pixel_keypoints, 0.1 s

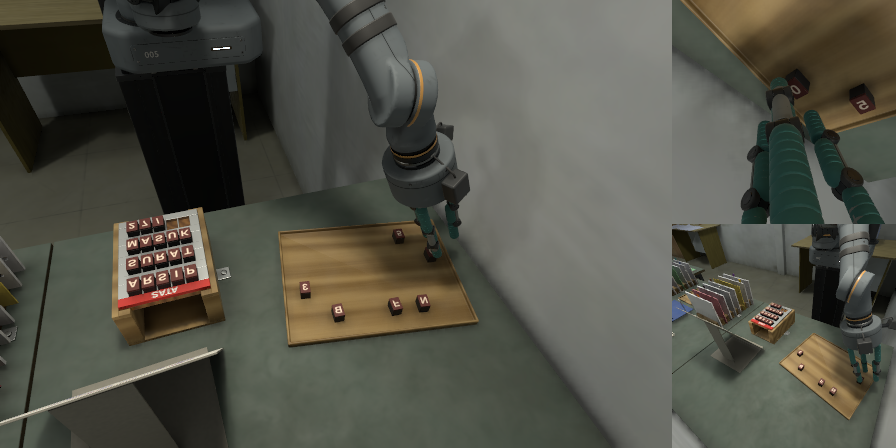R 177 23 706, 33 60 72, -92 38 11, 38. Camera 562, 5 -70 -71

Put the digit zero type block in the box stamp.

R588460508616517508584535508
